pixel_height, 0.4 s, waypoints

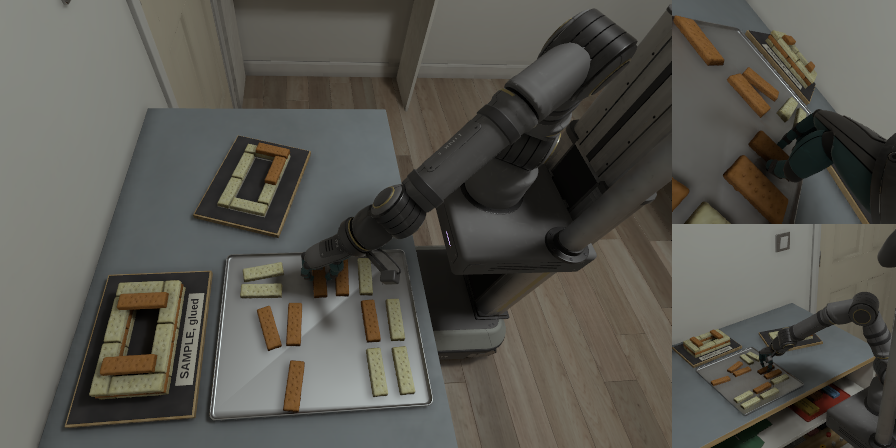R 7 613 286, -3 100 0, -100 -3 -8, 10, tips 13 23 104, 13 55 105, 6 37 59. Base. Camera 631, 5 83 55, 100 -6 0

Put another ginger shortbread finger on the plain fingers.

R309253057500505500490t501511498i501490498m500500496 B500500500
